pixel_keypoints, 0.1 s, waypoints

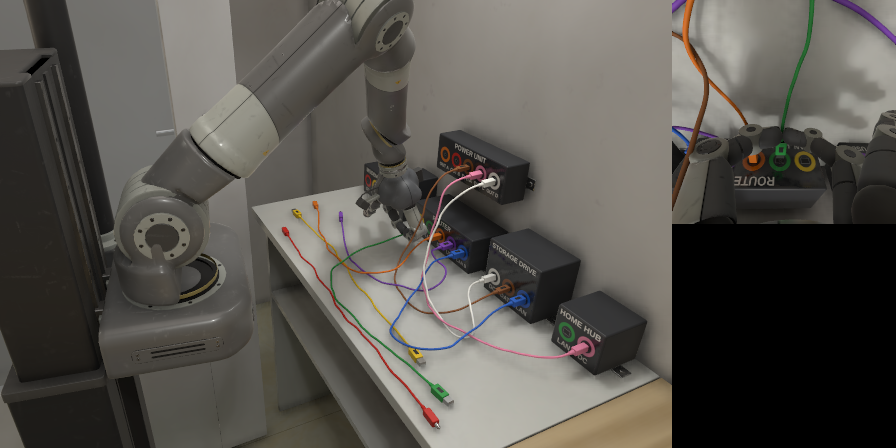R 162 23 1246, 22 78 59, -46 -45 77, 0, tips 0 -14 158, 30 123 158, 0 8 160, -30 126 155. Camera 648, 0 -88 -47

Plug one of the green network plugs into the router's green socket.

R564450503576516502569508506t500502499i500504496m500495497r500500500
